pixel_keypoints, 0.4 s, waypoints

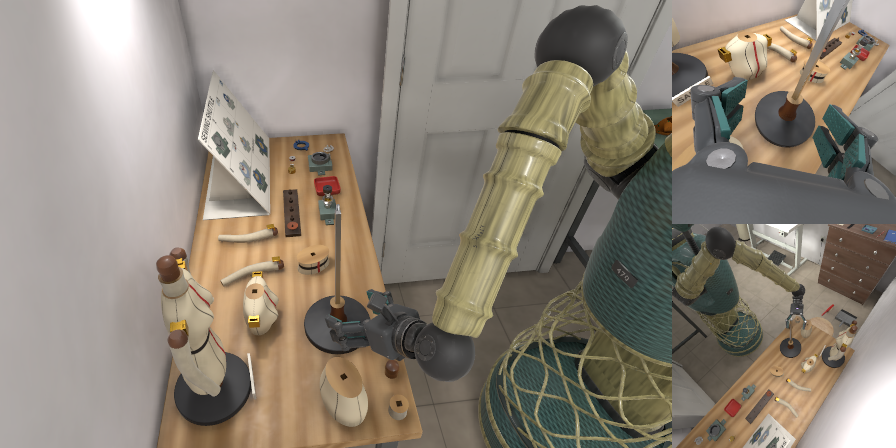R 35 175 836, -54 -5 84, 78 -39 48, 92. Base. Camera 1614, 0 -74 -67

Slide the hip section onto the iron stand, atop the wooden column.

R572692427494715393537643438 B500500500
